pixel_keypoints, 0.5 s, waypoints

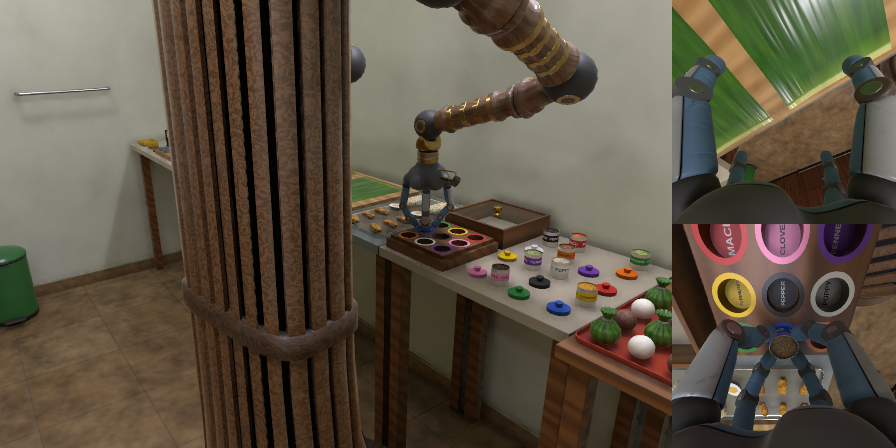R 261 -7 1541, 2 94 33, -98 -4 17, 36, tips 0 -28 178, 28 0 178, 0 28 178, -28 0 178. L -147 -261 1986, 2 94 33, 71 22 -67, 195, tips 0 110 179, 110 0 179, 0 -110 179, -110 0 179. Base. Camera 581, -2 -94 -34

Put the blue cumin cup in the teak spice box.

R589438501598497500576495501t500494501i506500500m500506501r494500501 L459348499480401500442390500 B500500500
